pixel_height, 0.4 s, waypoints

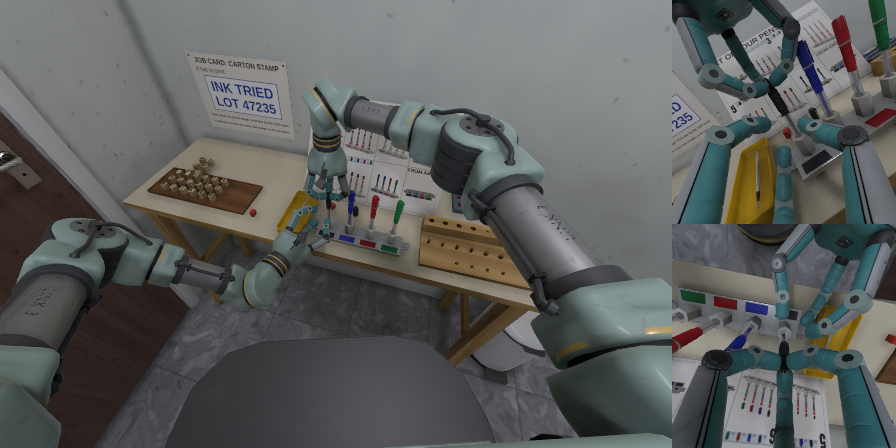R -19 463 503, 0 100 0, -80 0 60, 8, tips 0 -12 132, 11 6 132, -9 6 132. L -48 511 468, 53 0 85, 85 0 -53, 36, tips 0 26 147, 22 -13 147, -22 -13 147. Base. Camera 594, 0 75 66, 100 0 0

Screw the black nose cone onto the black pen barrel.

R327195134500499500506t500498500i503501500m497502500 L317218083t500499500i500500500m500500500 B500500500
